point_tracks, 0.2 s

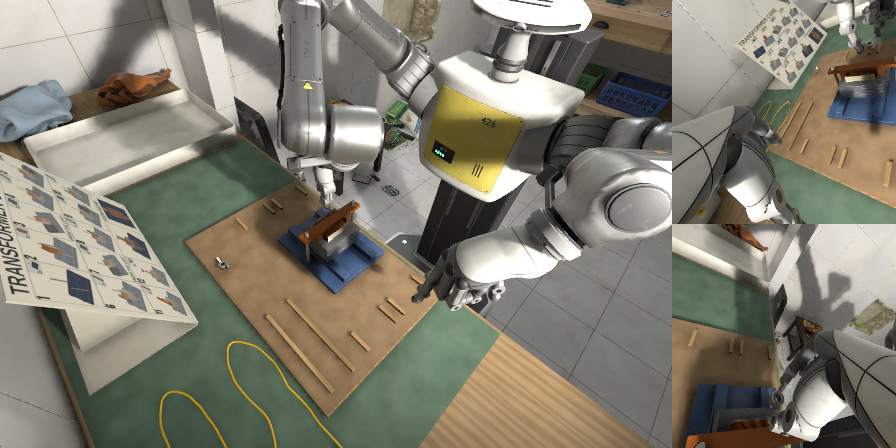R -27 -63 673, -4 68 74, -25 -72 65, 22, tips 14 24 134, 17 76 135, 7 48 69, -11 46 62. L 179 103 486, -3 67 74, 99 -6 10, 70, tips 9 8 133, 16 -108 136, 7 -47 80, -11 -44 72. Base. Camera 602, 3 -67 -74
0: (322.9, 142.9, 0.585)
1: (324.4, 199.5, 0.660)
2: (319.9, 186.0, 0.687)
3: (0.014, 0.024, 0.134)
4: (0.017, 0.076, 0.135)
5: (0.007, 0.048, 0.069)
6: (-0.011, 0.046, 0.062)
10: (484.3, 241.2, 0.398)
11: (483.1, 289.4, 0.491)
12: (425.6, 294.6, 0.482)
13: (0.009, 0.008, 0.133)
14: (0.016, -0.108, 0.136)
15: (0.007, -0.047, 0.080)
16: (-0.011, -0.044, 0.072)
base: (0.000, 0.000, 0.000)

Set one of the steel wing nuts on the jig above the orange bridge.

0: (344.9, 137.2, 0.582)
1: (343.3, 192.2, 0.661)
2: (340.3, 183.5, 0.679)
3: (0.014, 0.031, 0.133)
4: (0.017, 0.068, 0.134)
6: (-0.011, 0.045, 0.062)
10: (484.1, 241.2, 0.398)
11: (483.0, 289.5, 0.491)
12: (425.5, 294.7, 0.482)
13: (0.009, 0.009, 0.134)
14: (0.016, -0.110, 0.135)
16: (-0.011, -0.043, 0.072)
